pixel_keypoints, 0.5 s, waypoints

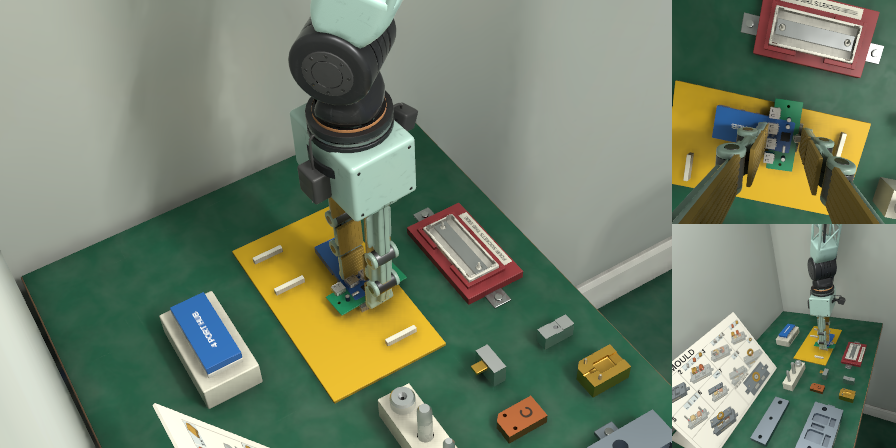R 35 59 1246, 8 68 73, 56 58 -60, 43. Camera 996, -8 -68 -73

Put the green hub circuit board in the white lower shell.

R523471496517555494542596499
